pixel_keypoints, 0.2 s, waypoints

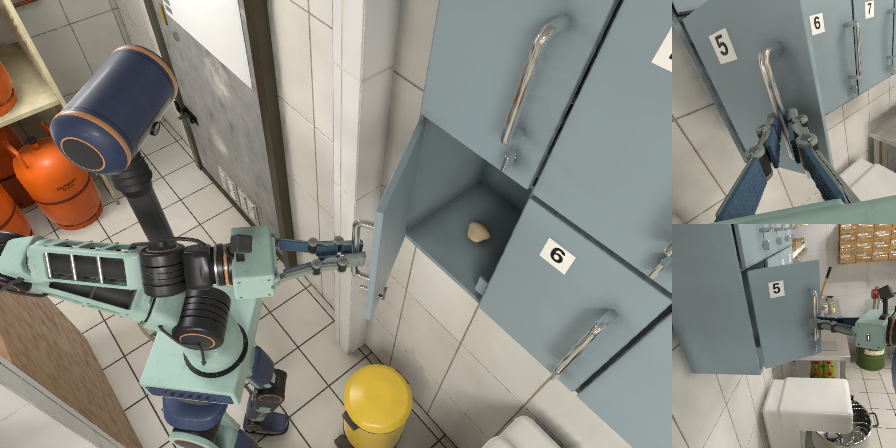R 24 46 765, 98 -7 16, 16 78 -60, 11. Camera 2151, 0 -61 -79

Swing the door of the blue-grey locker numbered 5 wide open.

R415519531488505523491519532
